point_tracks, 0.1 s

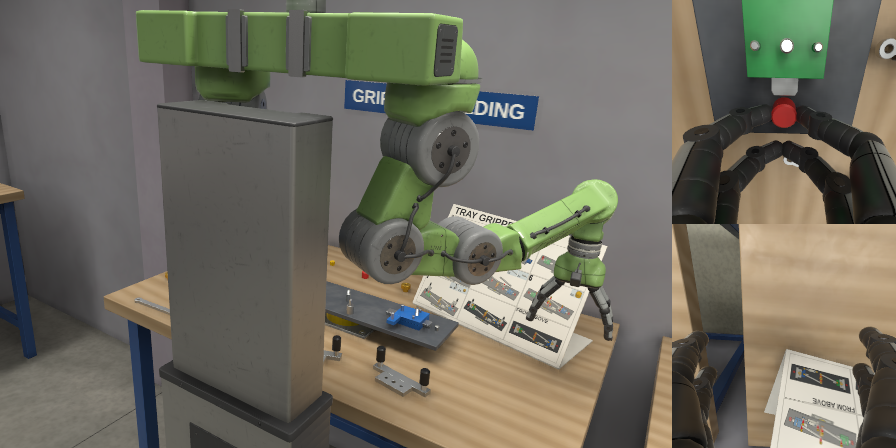R 480 199 1115, -4 95 32, -88 -18 43, 126, tips 18 -74 147, 18 74 147, -18 74 147, -18 -74 147. L -189 126 1528, -4 95 32, -55 25 -80, 17, tips 18 16 147, 18 -17 146, -18 -7 146, -18 5 146. Base. Camera 1534, 4 -95 -32
0: (579.2, 265.9, 1.076)
1: (607.5, 329.1, 1.083)
2: (531.4, 310.7, 1.146)
3: (0.018, -0.074, 0.147)
4: (0.018, 0.074, 0.147)
5: (-0.018, 0.074, 0.147)
6: (-0.018, -0.074, 0.147)
10: (268.1, 227.6, 1.490)
11: (263.6, 269.8, 1.513)
12: (272.1, 265.7, 1.543)
13: (0.018, 0.016, 0.147)
14: (0.018, -0.017, 0.146)
15: (-0.018, -0.007, 0.146)
16: (-0.018, 0.005, 0.146)
base: (0.000, 0.000, 0.000)

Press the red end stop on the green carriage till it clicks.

0: (579.2, 266.0, 1.076)
1: (607.6, 329.3, 1.083)
2: (531.5, 310.9, 1.146)
10: (268.0, 226.9, 1.489)
11: (263.4, 269.3, 1.512)
12: (272.2, 265.0, 1.543)
13: (0.018, 0.017, 0.147)
14: (0.018, -0.018, 0.146)
15: (-0.018, -0.008, 0.146)
